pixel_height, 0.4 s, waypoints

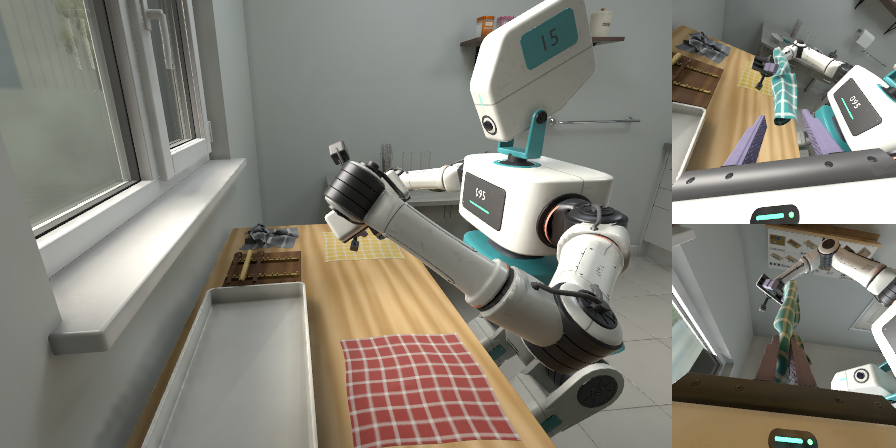R 71 250 843, 8 -53 -85, 100 -1 10, 17. L 79 234 662, 22 45 86, 82 -56 8, 64. Base. Camera 485, -1 34 94, 100 1 0

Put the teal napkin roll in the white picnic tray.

R366200235500500492497 L377212261492503529500 B500500500
